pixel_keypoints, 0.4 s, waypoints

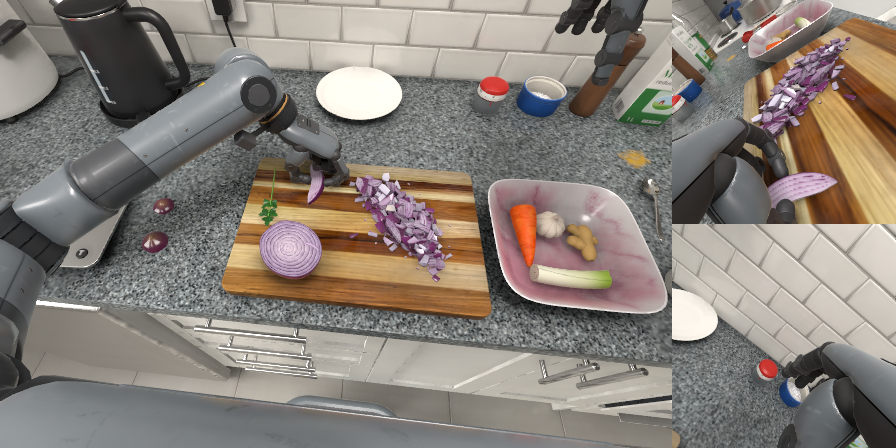R 317 -224 416, 0 55 84, 11 -83 55, 96, tips 17 -13 122, 29 106 123, 6 107 125, -18 107 121. L -34 -76 614, -4 62 78, -100 3 -7, 11, tips 17 -27 107, 26 -64 108, 6 -44 67, -13 -41 59. Camera 488, 0 -55 -84

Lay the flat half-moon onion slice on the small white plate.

R826097501 L481333480476421482487419483t500496499i500506499m500500500r500499500
